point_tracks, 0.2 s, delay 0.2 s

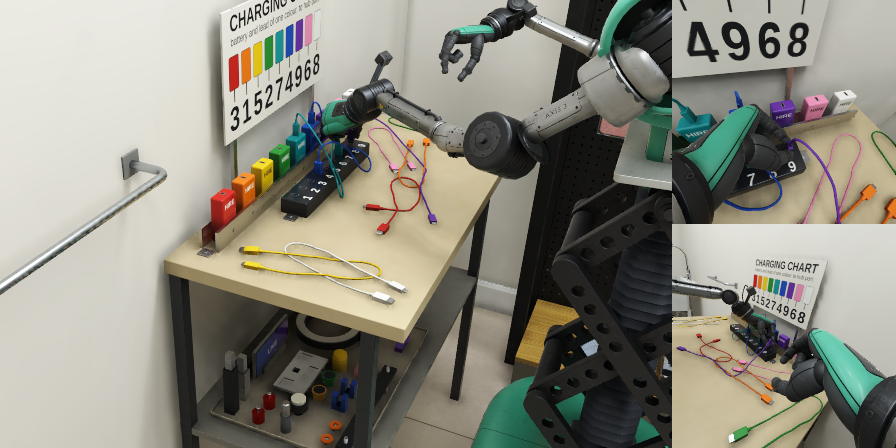R 262 -339 1778, -33 94 -8, -88 -34 -31, 14, tips 15 27 124, 15 67 126, 6 44 74, -10 40 66, -22 39 60. L 31 -199 1722, 25 40 88, 91 21 -35, 2, tips 13 -34 125, 16 -58 127, 7 -45 62, -10 -43 55, -21 -42 50. Base. Camera 744, 4 -87 -50
0: (470.1, 21.3, 1.788)
1: (459.2, 73.8, 1.784)
2: (446.4, 67.7, 1.773)
3: (0.015, 0.027, 0.124)
4: (0.015, 0.067, 0.126)
5: (0.006, 0.044, 0.074)
6: (-0.010, 0.040, 0.066)
7: (-0.022, 0.039, 0.060)
10: (335.2, 100.9, 1.616)
11: (353.9, 131.5, 1.718)
12: (344.4, 129.8, 1.726)
13: (0.013, -0.034, 0.125)
14: (0.016, -0.058, 0.127)
15: (0.007, -0.045, 0.062)
16: (-0.010, -0.043, 0.055)
17: (-0.021, -0.042, 0.050)
base: (0.000, 0.000, 0.000)

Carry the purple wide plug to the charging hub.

0: (469.5, 21.4, 1.789)
1: (458.6, 73.9, 1.784)
2: (445.8, 67.8, 1.773)
4: (0.015, 0.067, 0.125)
5: (0.006, 0.044, 0.075)
7: (-0.021, 0.039, 0.060)
10: (336.7, 100.7, 1.612)
11: (353.7, 130.6, 1.716)
12: (345.0, 129.4, 1.723)
13: (0.018, -0.065, 0.112)
14: (0.022, -0.026, 0.112)
17: (-0.022, -0.042, 0.051)
